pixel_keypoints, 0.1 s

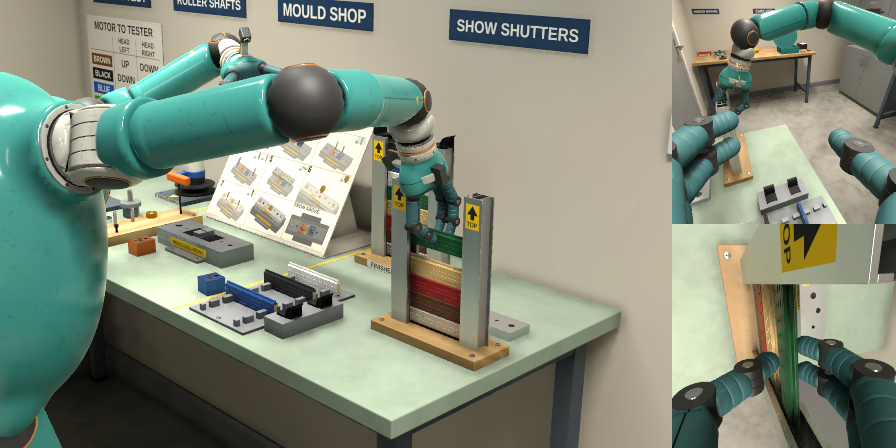R 161 14 1535, 24 83 51, 69 -51 51, 12, tips 0 -12 145, 12 17 149, -12 17 149. L -129 -234 1705, 39 46 -80, -92 17 -35, 70, tips 0 44 146, 12 -43 147, -12 -43 147. Base. Camera 652, 0 -96 -29

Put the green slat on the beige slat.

R559410484567512488579499486t500498500i500498498m500497498 L406270500402308499452299500t500501500i500499500m500499500 B500500500
